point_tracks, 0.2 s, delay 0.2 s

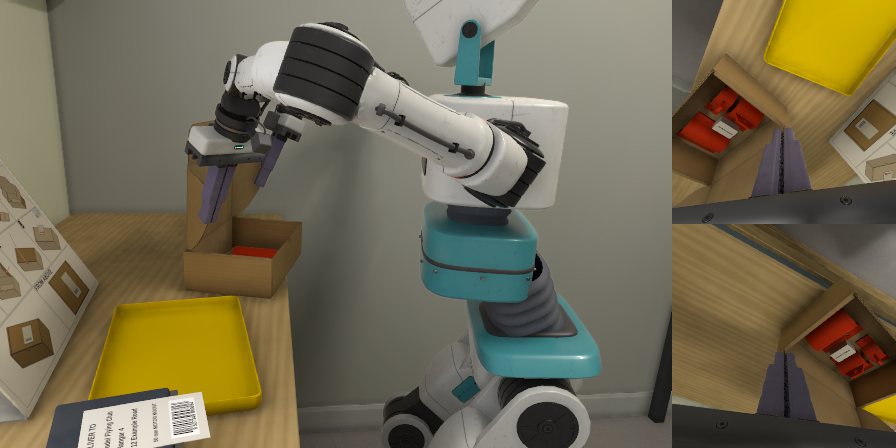R -180 -103 1217, -42 90 9, 43 29 -86, 2. L -226 -17 912, -36 80 49, -67 15 -73, 2. Base. Camera 1201, 3 -96 -27
0: (279.6, 132.9, 1.206)
1: (257.4, 178.5, 1.226)
2: (260.2, 180.5, 1.207)
10: (224.6, 155.2, 0.853)
11: (202.1, 214.3, 0.904)
12: (212.7, 212.6, 0.920)
base: (0.000, 0.000, 0.000)

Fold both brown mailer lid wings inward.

0: (283.0, 137.3, 1.177)
1: (258.4, 181.5, 1.209)
2: (258.5, 183.4, 1.190)
10: (239.6, 157.2, 0.882)
11: (210.1, 214.0, 0.921)
12: (217.1, 212.0, 0.939)
